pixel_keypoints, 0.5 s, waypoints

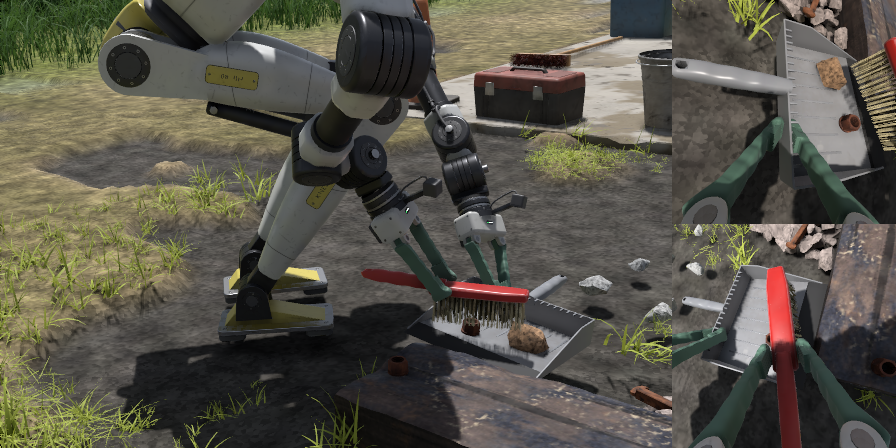R 177 100 1418, 57 80 18, -30 41 -86, 35. L 305 135 1570, 23 92 -33, -74 -6 -67, 2. Camera 724, -6 -95 -32

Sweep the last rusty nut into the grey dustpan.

R525506447573590435561610442 L642518497657607496663608494
